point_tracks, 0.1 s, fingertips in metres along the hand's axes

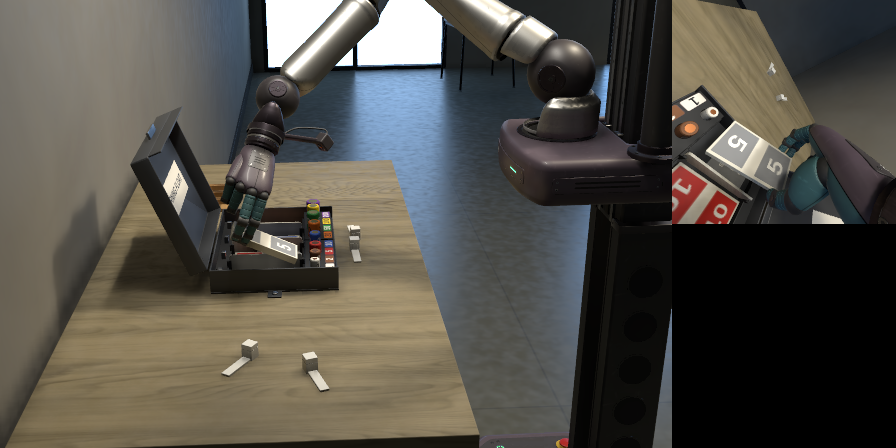R -158 8 1516, -37 87 33, 4 37 -93, 52, tips 15 12 124, 24 79 125, 6 79 125, -10 43 56, -22 42 51. Base. Camera 671, -1 -93 -37
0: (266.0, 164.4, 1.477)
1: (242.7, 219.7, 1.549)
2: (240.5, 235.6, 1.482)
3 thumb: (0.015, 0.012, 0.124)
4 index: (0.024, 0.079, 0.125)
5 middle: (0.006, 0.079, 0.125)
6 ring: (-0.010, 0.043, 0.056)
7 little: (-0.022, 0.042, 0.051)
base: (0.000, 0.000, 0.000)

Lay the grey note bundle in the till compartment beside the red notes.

0: (268.8, 171.1, 1.482)
1: (244.9, 227.2, 1.548)
2: (243.0, 240.1, 1.495)
3 thumb: (0.018, 0.041, 0.119)
4 index: (0.022, 0.064, 0.123)
5 middle: (0.006, 0.065, 0.121)
